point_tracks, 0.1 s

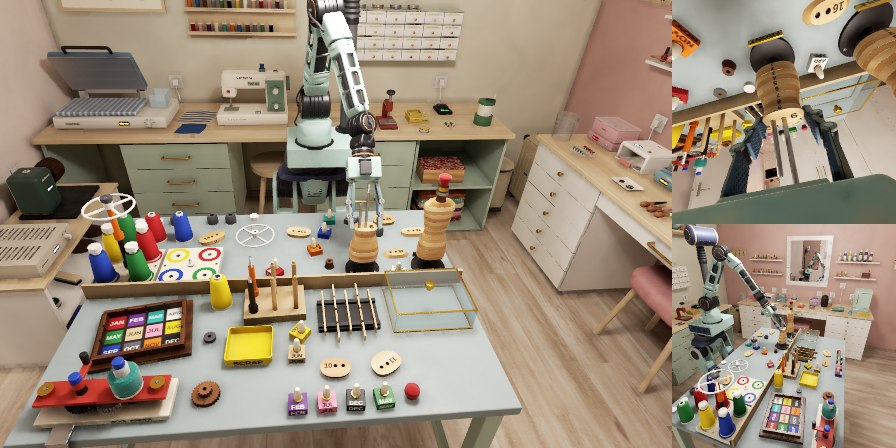R 83 -5 1163, 3 100 -7, 100 -3 9, 65. Base. Camera 1683, 3 -82 -57
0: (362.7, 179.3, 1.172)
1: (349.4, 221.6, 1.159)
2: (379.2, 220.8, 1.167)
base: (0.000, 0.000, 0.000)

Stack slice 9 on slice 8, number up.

0: (362.8, 179.4, 1.172)
1: (346.6, 221.8, 1.159)
2: (382.0, 220.8, 1.167)
